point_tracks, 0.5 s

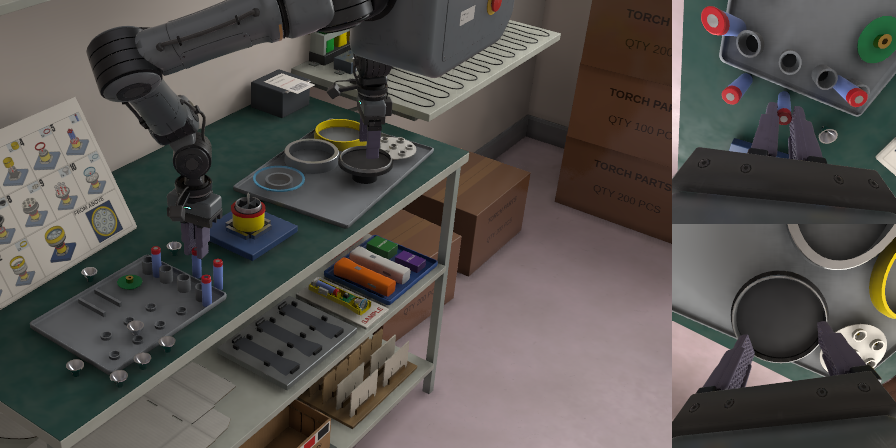R 77 -185 2279, -3 85 52, -16 -52 84, 78. L -275 48 1917, -4 85 53, -91 -25 32, 18. Base. Camera 1125, 4 -85 -53
0: (370.8, 96.2, 2.216)
1: (372.0, 153.2, 2.237)
2: (364.2, 134.3, 2.320)
10: (193.1, 194.8, 1.854)
11: (186.9, 245.2, 1.923)
12: (203.5, 250.1, 1.911)
base: (0.000, 0.000, 0.000)

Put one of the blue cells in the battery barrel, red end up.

0: (370.8, 96.1, 2.216)
1: (372.0, 153.1, 2.237)
2: (364.2, 134.2, 2.320)
10: (193.0, 184.5, 1.843)
11: (187.8, 235.8, 1.912)
12: (202.5, 240.1, 1.901)
